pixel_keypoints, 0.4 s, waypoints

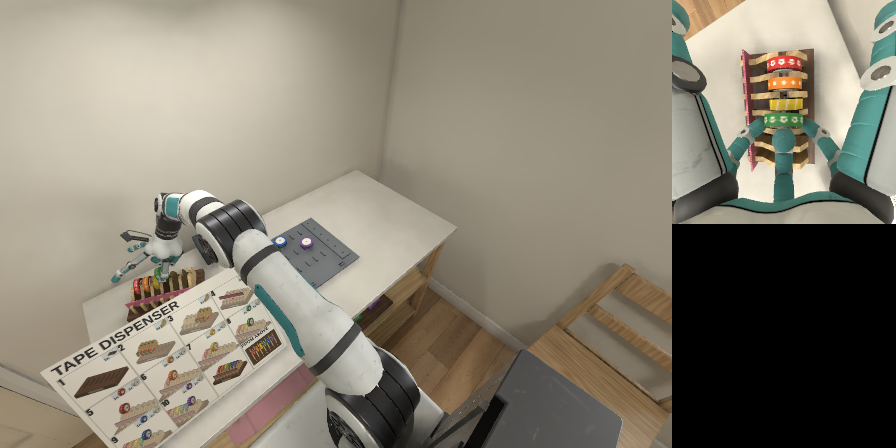R -570 152 878, -41 81 42, 54 -16 83, 98, tips 0 -119 127, 112 -37 129, 18 27 148, 12 -17 93, -32 -9 148. Base. Camera 1599, 0 -74 -68

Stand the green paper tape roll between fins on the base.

R342531529311576517344567509t500501500i500500499m492494497r500500500l508505497 B500500500
